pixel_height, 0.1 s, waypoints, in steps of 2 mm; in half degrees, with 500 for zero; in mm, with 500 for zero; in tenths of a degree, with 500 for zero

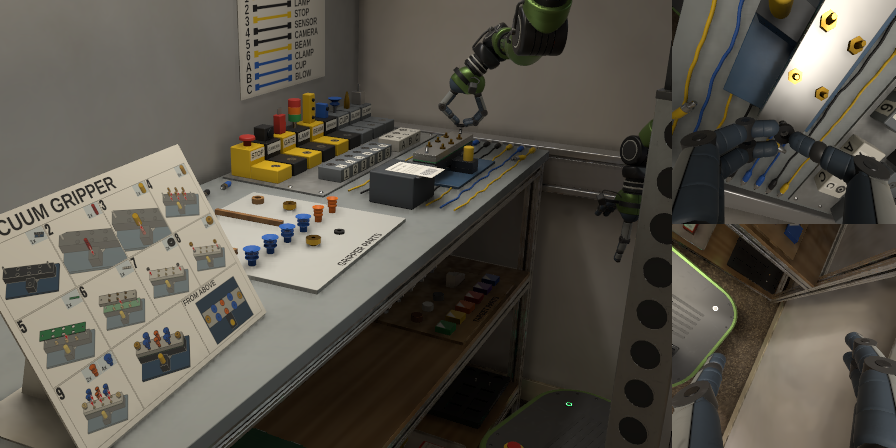R 703 719 1863, -14 87 48, -4 -49 87, 126, tips 0 -75 146, 12 74 147, -12 74 147. L 332 481 2031, -8 100 1, -99 -8 7, 9, tips 0 13 130, 12 -13 131, -12 -12 131. Base. Camera 1440, 0 35 94, 100 -1 0

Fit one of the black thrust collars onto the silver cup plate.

R610232360500500500500t500500500i500500500m500500500 L460128474500500500491t500494497i500504497m500504497 B500499500
